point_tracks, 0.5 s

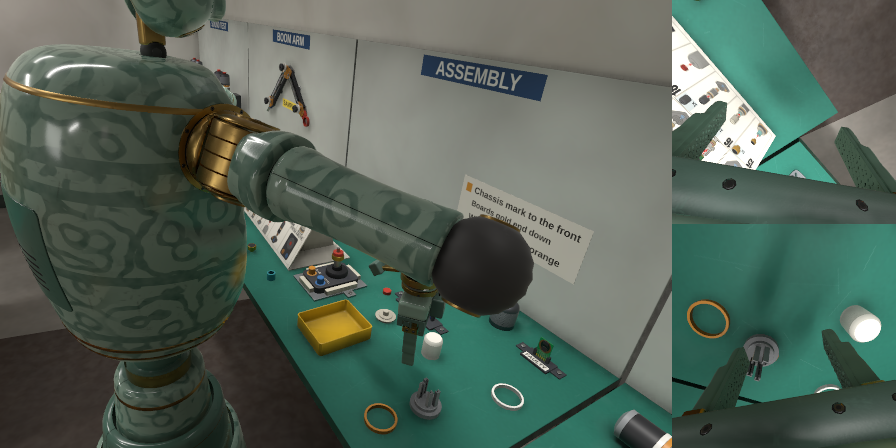R 142 218 777, -1 91 42, 38 -38 84, 75. L -343 -161 1282, -8 89 44, -93 -22 28, 110. Base. Camera 623, 8 -90 -44
0: (419.0, 286.7, 0.727)
1: (406.5, 358.7, 0.738)
2: (418.2, 326.7, 0.817)
10: (219.9, 130.6, 1.229)
11: (203.3, 165.9, 1.300)
12: (240.1, 173.9, 1.263)
base: (0.000, 0.000, 0.000)

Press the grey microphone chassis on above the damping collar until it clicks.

0: (446.1, 315.8, 0.674)
1: (418.5, 387.4, 0.693)
2: (445.0, 357.8, 0.760)
